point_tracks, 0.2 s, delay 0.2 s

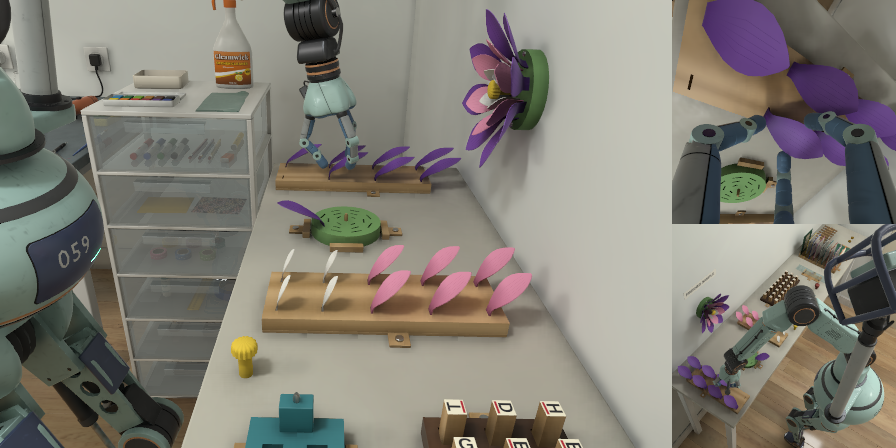R 8 -124 941, 19 88 44, 98 -17 -8, 51, tips 0 -32 146, 31 17 146, -29 17 146. Base. Camera 365, 3 -90 -44
0: (326.9, 93.8, 0.889)
1: (320.7, 160.5, 0.944)
2: (357.8, 153.8, 0.938)
3: (0.000, -0.032, 0.146)
4: (0.031, 0.017, 0.146)
5: (-0.029, 0.017, 0.146)
base: (0.000, 0.000, 0.000)

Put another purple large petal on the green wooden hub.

0: (327.0, 92.0, 0.887)
1: (321.0, 158.9, 0.943)
2: (357.7, 152.3, 0.937)
4: (0.030, 0.017, 0.146)
5: (-0.029, 0.016, 0.147)
